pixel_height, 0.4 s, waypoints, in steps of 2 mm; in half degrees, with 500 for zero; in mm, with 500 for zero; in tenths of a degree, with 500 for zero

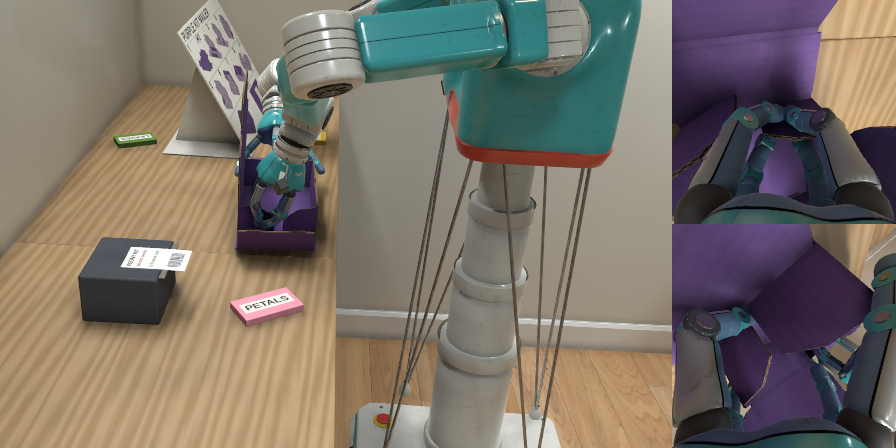R -83 592 1396, 5 65 -76, 1 -76 -65, 73, tips 0 -38 122, 87 0 115, 0 48 123, -73 0 122. L -92 596 1194, -33 95 -1, -67 -24 -70, 3, tips 0 7 123, 8 0 123, 0 -9 122, -9 0 123. Base. Camera 1433, 3 45 89, 100 -6 0

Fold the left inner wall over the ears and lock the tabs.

R275174418499499501511t500488501i498500501m500500500r511500504 L263220417505501498523t500515499i514500499m500485500r486500499 B500500500
